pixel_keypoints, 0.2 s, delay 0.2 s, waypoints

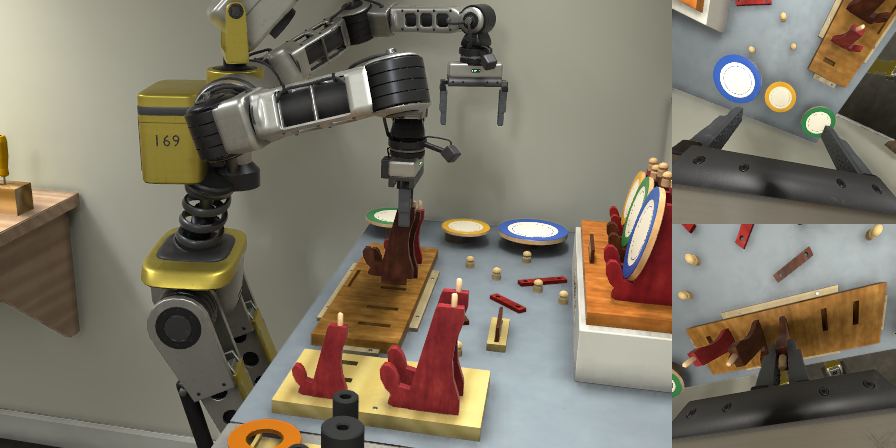R 128 -10 1568, 0 95 31, -25 30 -92, 11. L 291 -224 1813, -1 95 31, -100 -2 5, 110. Base. Camera 640, 0 -95 -31

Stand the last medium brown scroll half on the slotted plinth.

R570407502568498500566503506 L637259500604342500664343500 B499500500
